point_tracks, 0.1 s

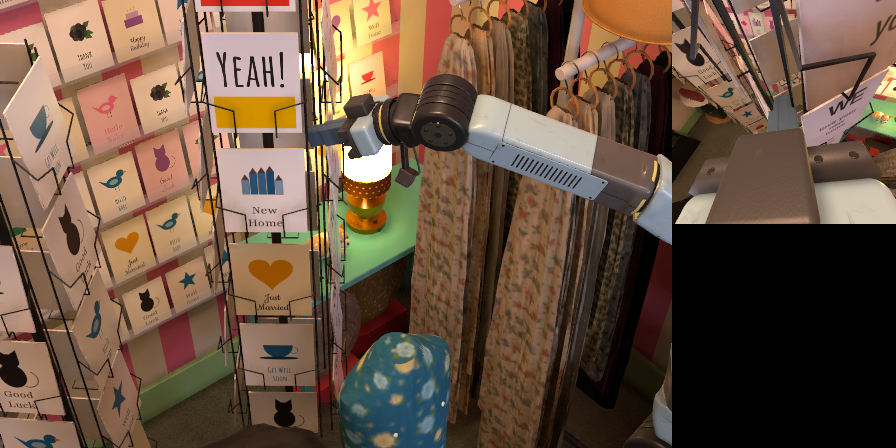R -30 -136 1389, -82 9 57, 41 -61 68, 0. Camera 2389, -2 -75 -66
0: (381.4, 123.0, 1.320)
1: (312.6, 138.2, 1.382)
2: (318.1, 131.1, 1.396)

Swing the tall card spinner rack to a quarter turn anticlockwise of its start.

0: (389.8, 115.4, 1.334)
1: (320.0, 133.1, 1.391)
2: (324.8, 125.9, 1.405)
